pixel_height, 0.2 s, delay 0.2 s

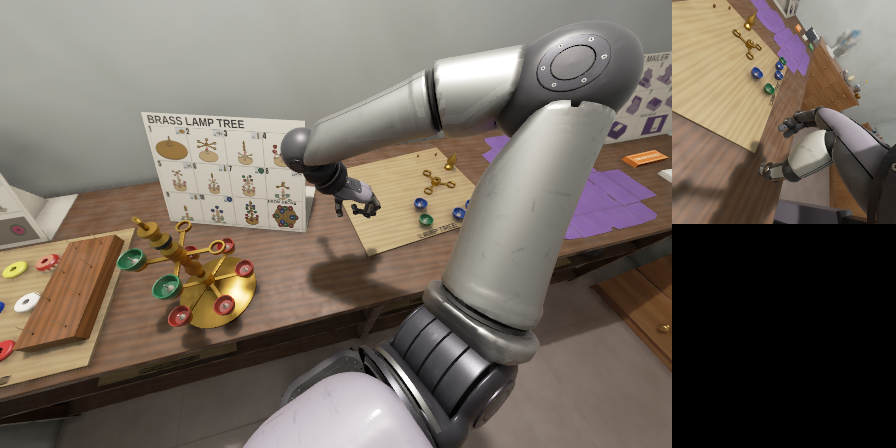R 42 397 322, -1 100 -1, 100 1 6, 50, tips 12 8 105, 20 71 106, 5 71 106, -8 34 55. Base. Head -31 54. Camera 556, 0 81 59, 100 0 0

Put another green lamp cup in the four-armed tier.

R395208123501531499499t500500500m500500500r500500500 B500500500
